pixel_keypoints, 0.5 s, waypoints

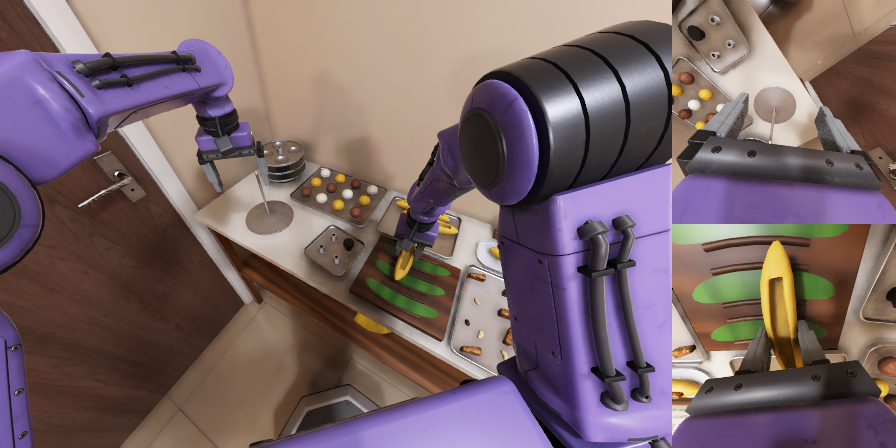R 201 79 639, 1 67 74, -93 -28 26, 39. L -214 -98 517, 0 67 74, -98 16 -15, 94. Base. Camera 591, 0 -67 -74

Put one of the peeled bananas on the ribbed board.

R579529417571583412563559444 L387358499380440500431430500
